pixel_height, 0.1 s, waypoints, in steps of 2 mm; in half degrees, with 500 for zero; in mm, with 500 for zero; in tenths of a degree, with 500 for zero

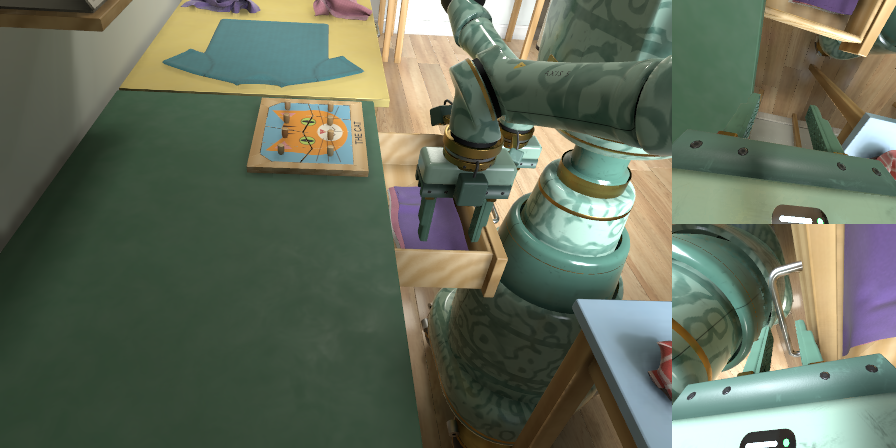R 350 593 819, -1 100 0, -100 -1 0, 30. L 179 447 520, 0 100 0, 100 0 3, 60. Base. Camera 1307, 3 65 76, 100 -5 0

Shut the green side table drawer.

R491194353500498500500 L449229430499500501500 B500500500
